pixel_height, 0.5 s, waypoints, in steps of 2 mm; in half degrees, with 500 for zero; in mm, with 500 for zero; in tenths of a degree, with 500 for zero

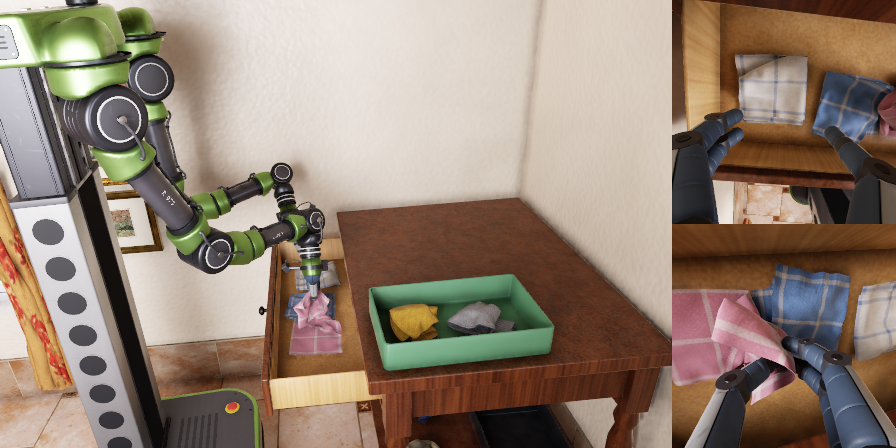R -111 842 1262, -2 98 21, -8 -21 98, 0, tips 0 -3 145, 12 6 147, -12 4 147. L -158 780 1466, 21 98 2, 8 0 -100, 90, tips 0 54 146, 12 -53 147, -12 -52 147. Base. Camera 1542, -2 43 90, 100 5 0

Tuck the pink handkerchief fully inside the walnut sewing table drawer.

R313293347504500501516t500486501i500511499m500513499 L300244381500500500501t500500500i500500500m500500500
